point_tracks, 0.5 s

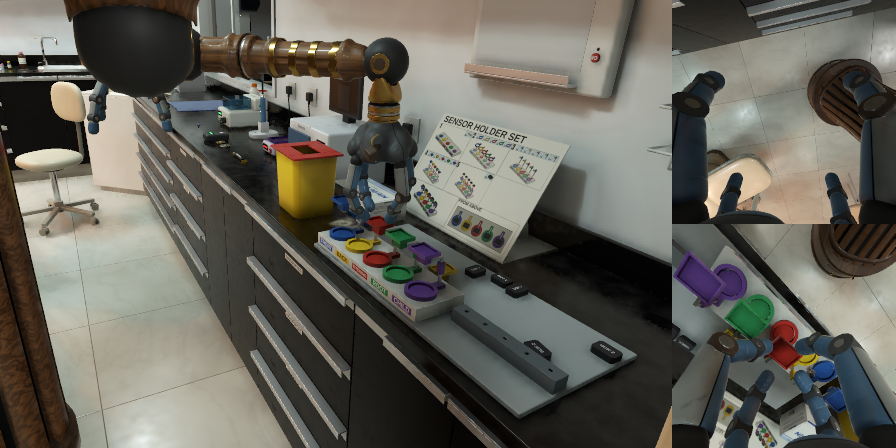R 88 -30 975, 0 91 41, -50 -35 79, 49, tips 0 -34 179, 34 0 179, 0 34 179, -34 0 179. L -494 -253 1179, -4 92 39, 89 20 -40, 195, tips 0 110 179, 110 0 179, 0 -110 179, -110 0 179. Base. Camera 506, 4 -92 -39
0: (381.2, 150.0, 0.927)
1: (388.8, 214.0, 0.948)
2: (369.3, 202.8, 1.003)
3: (0.000, -0.034, 0.179)
4: (0.034, 0.000, 0.179)
5: (0.000, 0.034, 0.179)
6: (-0.034, 0.000, 0.179)
10: (125.2, 67.0, 1.132)
11: (165.2, 124.0, 1.136)
12: (100.6, 113.7, 1.222)
13: (0.000, 0.110, 0.179)
14: (0.110, 0.000, 0.179)
15: (0.000, -0.110, 0.179)
16: (-0.110, 0.000, 0.179)
base: (0.000, 0.000, 0.000)

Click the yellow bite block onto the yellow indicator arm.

0: (412.8, 149.1, 0.930)
1: (422.0, 212.5, 0.954)
2: (394.8, 202.3, 1.003)
3: (0.000, -0.035, 0.179)
4: (0.036, 0.000, 0.179)
5: (0.000, 0.036, 0.179)
6: (-0.035, 0.000, 0.179)
10: (125.2, 67.1, 1.132)
11: (165.2, 124.1, 1.136)
12: (100.6, 113.7, 1.222)
